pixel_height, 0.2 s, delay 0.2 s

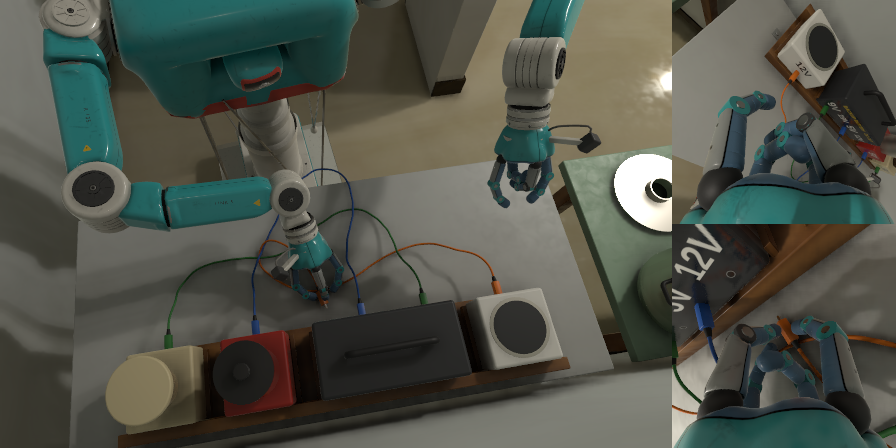R -21 821 152, 27 70 -66, -26 71 65, 0, tips 0 -13 123, 20 0 123, 0 -17 79, -20 0 123. L 306 652 276, 12 75 -65, 15 -66 -74, 0, tips 0 -18 96, 21 0 123, 0 16 68, -21 0 123. Base. Camera 840, 0 94 33, 100 -1 0

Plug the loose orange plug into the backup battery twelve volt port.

R322290013500501501500t500500500i500500500m500500499r500500500 L517197188500500500501t500494489i500500500m500500508r500500500 B500500500
